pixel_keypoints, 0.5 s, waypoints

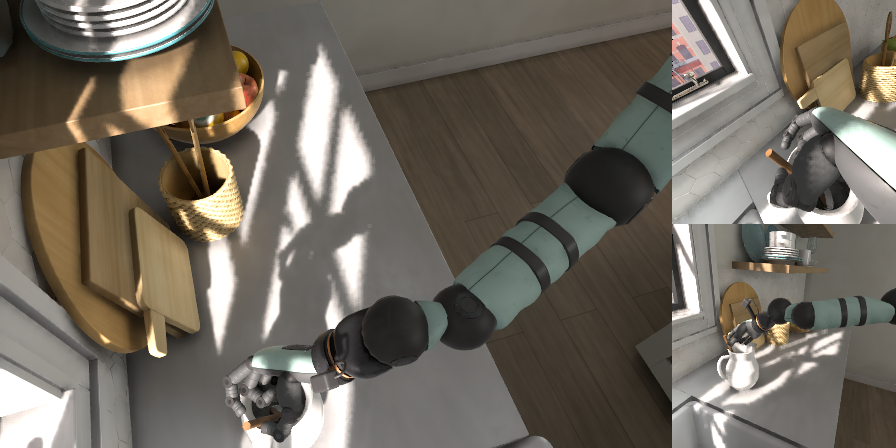R -108 257 634, -39 90 19, -77 -43 47, 15, tips 15 26 108, 23 67 110, 5 44 73, -11 40 65, -27 38 59. Base. Camera 860, 0 -54 -84

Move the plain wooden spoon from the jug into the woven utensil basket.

R467624500445761495420728505t500492501i501509500m500500500r500500501l500500501 B500500500
